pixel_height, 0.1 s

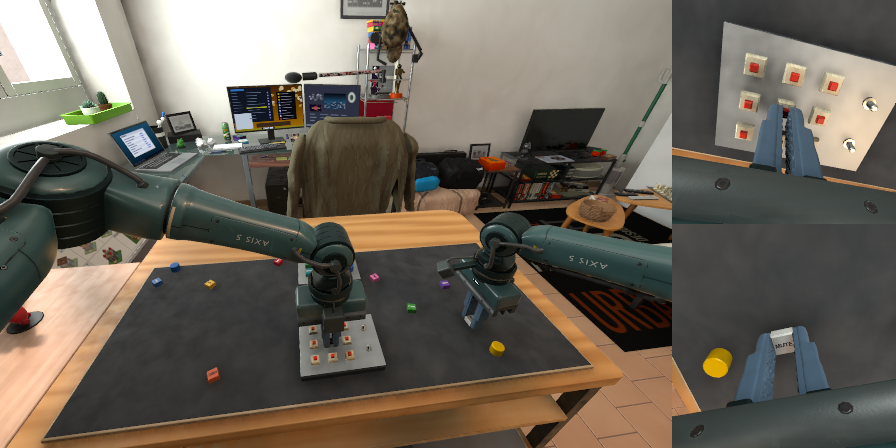R 283 466 378, 0 100 0, -21 0 98, 18. L -9 449 316, -1 100 0, 99 1 14, 5. Base. Camera 497, 0 53 85, 100 0 0

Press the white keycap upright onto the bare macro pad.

R474309053500500500482 L330342035499500500495 B500500500
